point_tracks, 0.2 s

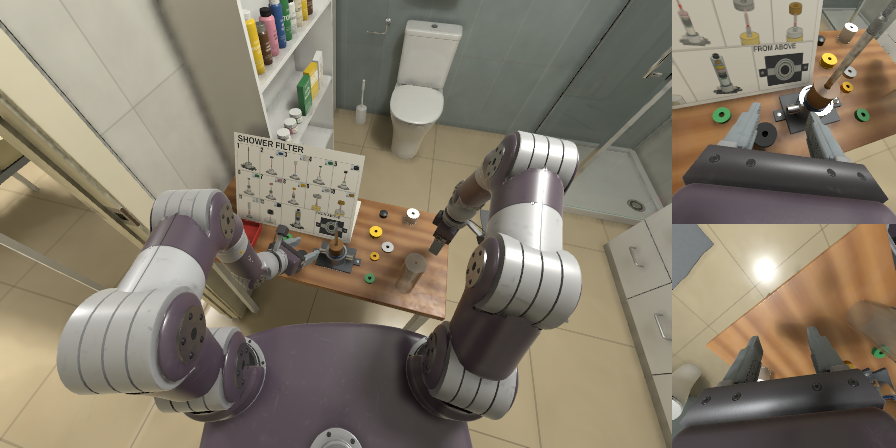R 319 56 835, 0 56 83, -64 64 -43, 64. L -91 74 823, 48 -17 86, 78 52 -34, 64. Base. Head 0 56. Camera 815, 0 -56 -83
0: (453.2, 219.0, 0.735)
1: (445.5, 232.4, 0.853)
2: (432.4, 250.6, 0.817)
10: (278.5, 258.7, 0.720)
11: (315.3, 255.3, 0.808)
12: (294.6, 240.0, 0.837)
base: (0.000, 0.000, 0.000)
head: (-0.002, 0.978)

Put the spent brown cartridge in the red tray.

0: (453.2, 219.1, 0.735)
1: (445.5, 232.4, 0.853)
2: (432.4, 250.6, 0.817)
10: (293.0, 258.5, 0.715)
11: (330.5, 258.5, 0.796)
12: (311.3, 240.8, 0.830)
head: (-0.001, 0.976)
